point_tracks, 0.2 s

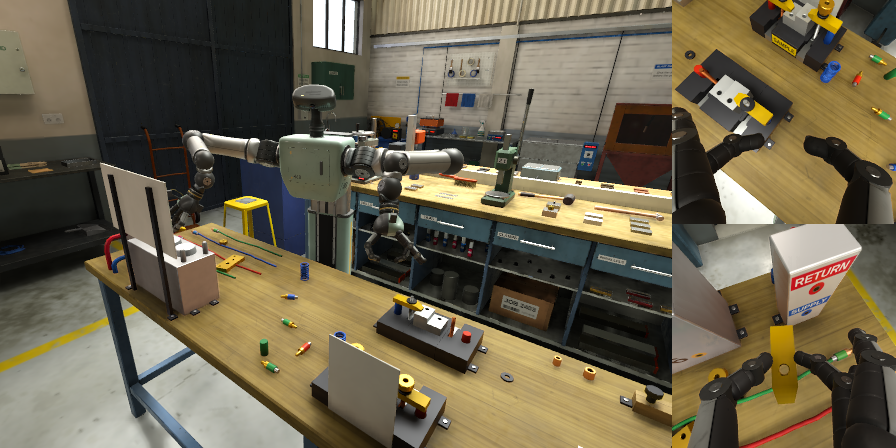R -660 14 1406, -54 84 -1, -55 -34 76, 22, tips 0 -21 144, 23 78 145, 0 18 145, -23 85 143. L 154 114 1032, -6 97 -24, -100 -5 7, 40, tips 0 30 129, 23 -101 131, 0 -28 130, -23 -103 129. Base. Camera 655, 2 -94 -35
0: (188.7, 201.6, 1.407)
1: (173.6, 228.3, 1.390)
2: (171.6, 224.7, 1.422)
3: (0.000, -0.021, 0.144)
4: (0.023, 0.078, 0.145)
5: (0.000, 0.018, 0.145)
6: (-0.023, 0.085, 0.143)
10: (387.6, 222.3, 1.061)
11: (376.5, 260.7, 1.035)
12: (396.7, 261.8, 1.030)
13: (0.000, 0.030, 0.129)
14: (0.023, -0.101, 0.131)
15: (0.000, -0.028, 0.130)
16: (-0.023, -0.103, 0.129)
base: (0.000, 0.000, 0.000)

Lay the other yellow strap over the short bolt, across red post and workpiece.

0: (196.7, 197.5, 1.388)
1: (182.3, 224.5, 1.369)
2: (179.8, 222.4, 1.387)
3: (0.000, -0.002, 0.136)
4: (0.023, 0.079, 0.145)
5: (0.000, -0.009, 0.132)
6: (-0.023, 0.089, 0.140)
10: (387.7, 222.2, 1.061)
11: (376.5, 260.5, 1.035)
12: (396.7, 261.6, 1.030)
14: (0.023, -0.103, 0.128)
15: (0.000, -0.027, 0.131)
